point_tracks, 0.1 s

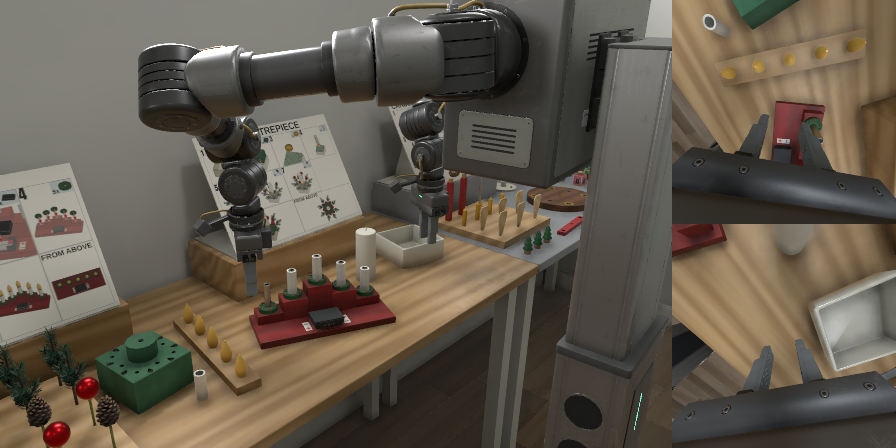R 227 29 1419, 2 93 36, -34 -33 88, 32. L -167 116 1123, 1 93 36, -21 -35 91, 42. Base. Camera 1432, -2 -93 -36
0: (428.8, 188.6, 1.376)
1: (431.9, 238.6, 1.396)
2: (421.9, 231.3, 1.442)
10: (245.5, 225.3, 1.080)
11: (248.7, 275.4, 1.152)
12: (251.0, 289.5, 1.095)
base: (0.000, 0.000, 0.000)

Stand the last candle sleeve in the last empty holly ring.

0: (428.9, 188.6, 1.377)
1: (432.0, 238.7, 1.397)
2: (422.0, 231.3, 1.443)
10: (228.7, 242.7, 1.042)
11: (234.0, 293.3, 1.114)
12: (233.8, 309.0, 1.057)
